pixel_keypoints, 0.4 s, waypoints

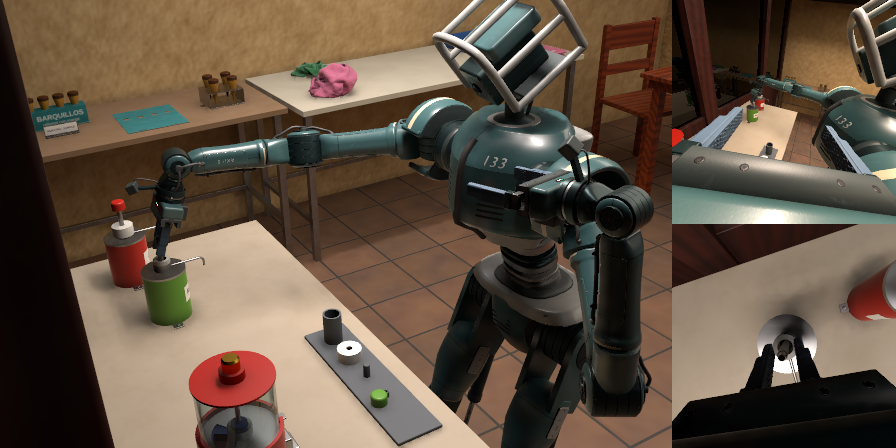R -415 55 1662, -26 92 30, -42 -39 82, 28. L 258 -67 1122, -66 -24 71, 75 -26 61, 110. Base. Camera 1751, -5 -89 -44

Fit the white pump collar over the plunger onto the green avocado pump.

R346441481346526472334504492 L728460500 B500500500
